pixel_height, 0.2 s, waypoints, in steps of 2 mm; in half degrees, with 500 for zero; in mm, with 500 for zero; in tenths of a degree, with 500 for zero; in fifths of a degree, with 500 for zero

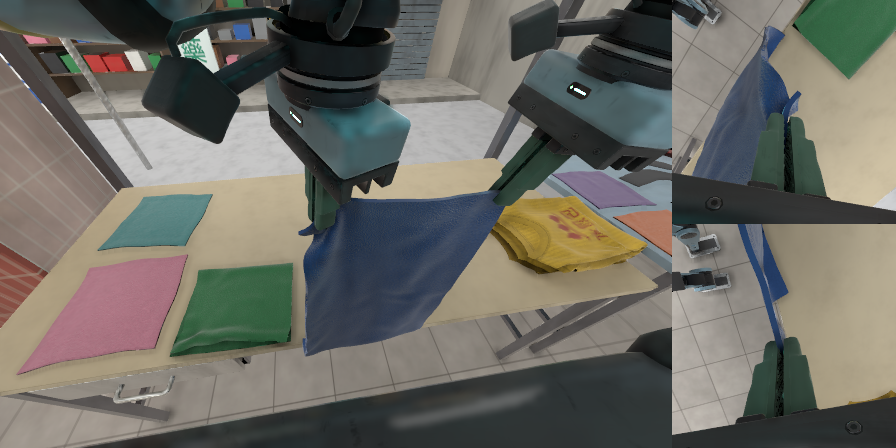R 196 160 213, -16 98 9, -13 -12 98, 3. L -15 161 178, -9 99 10, -54 -13 83, 3. Base. Head -8 45. Camera 1397, 0 71 71, 100 0 0

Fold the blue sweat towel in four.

R484226589499500500498 L324248589499500500502 B500500500
